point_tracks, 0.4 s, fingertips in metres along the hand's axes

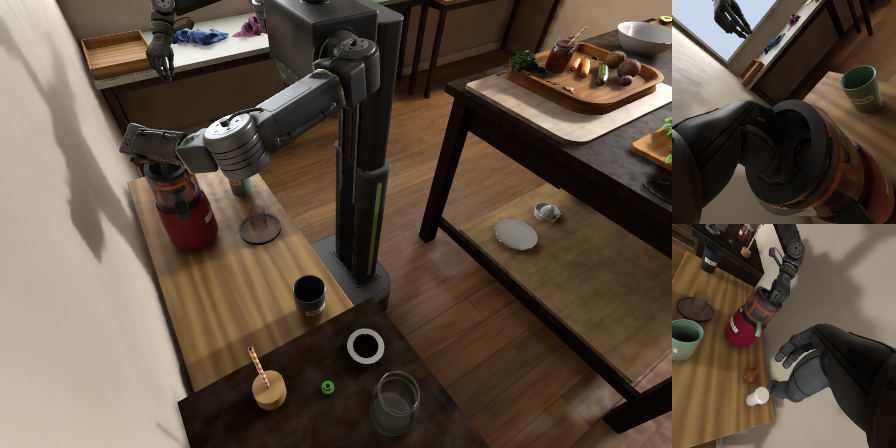R -528 -470 1145, -1 78 63, -7 63 -78, 25, tips 12 21 104, 20 58 106, 5 58 105, -9 34 55, -19 34 49. L -461 -148 993, -5 60 80, 35 76 -55, 33, tips 10 -8 105, 18 -71 105, 4 -38 98, -8 -34 55, -18 -33 50. Base. Camera 887, 0 -68 -73
0: (157.1, 32.6, 1.070)
1: (171.4, 72.5, 1.163)
2: (165.3, 76.8, 1.128)
3 thumb: (0.012, 0.021, 0.104)
4 index: (0.020, 0.058, 0.106)
5 middle: (0.005, 0.058, 0.105)
6 ring: (-0.009, 0.034, 0.055)
7 little: (-0.019, 0.034, 0.049)
10: (151.4, 134.4, 0.897)
11: (168.1, 175.8, 0.978)
12: (166.2, 162.7, 1.007)
13 thumb: (0.010, -0.008, 0.105)
14 index: (0.018, -0.071, 0.105)
15 middle: (0.004, -0.038, 0.098)
16 ring: (-0.008, -0.034, 0.055)
17 little: (-0.018, -0.033, 0.050)
base: (0.000, 0.000, 0.000)

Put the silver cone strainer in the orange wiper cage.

0: (157.2, 32.6, 1.070)
1: (171.4, 72.4, 1.163)
2: (165.4, 76.8, 1.128)
7 little: (-0.018, 0.034, 0.049)
10: (152.7, 137.9, 0.899)
11: (169.5, 181.1, 0.976)
12: (167.0, 163.9, 1.014)
13 thumb: (0.008, 0.003, 0.104)
14 index: (0.019, -0.080, 0.104)
15 middle: (0.004, -0.037, 0.097)
